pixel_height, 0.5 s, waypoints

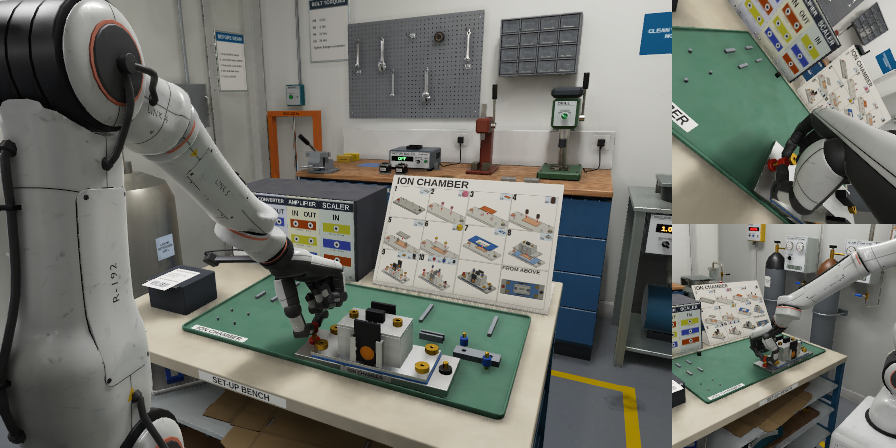R -51 449 830, 23 97 -11, 44 0 90, 3, tips 25 49 154, 26 83 156, 9 62 96, -14 59 86, -30 57 77. Base. Camera 491, -1 27 96, 100 3 0

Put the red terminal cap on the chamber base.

R316335033500499500498t501503499i500497500m500500500r500500500l500500499 B500500500
